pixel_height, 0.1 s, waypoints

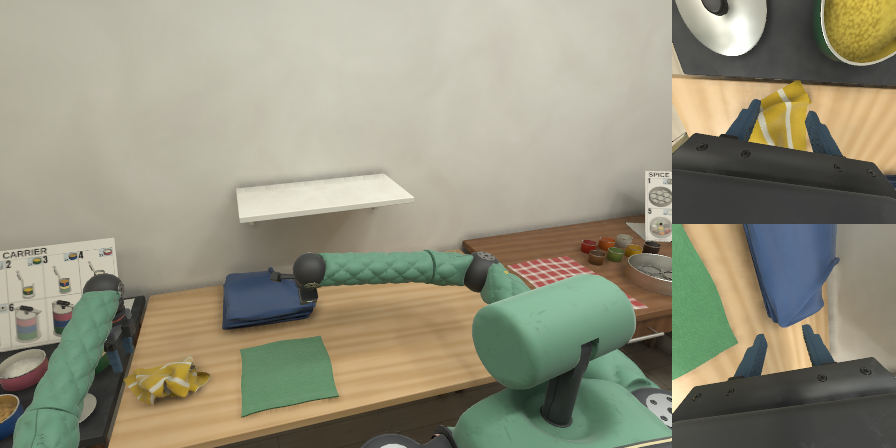R -116 690 1055, -17 74 65, -19 -67 72, 50. L -583 756 857, 0 100 -1, -7 1 100, 64. Base. Camera 850, -1 41 91, 100 2 0

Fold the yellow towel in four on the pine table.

R302291160501500500500 L122363068500477500495
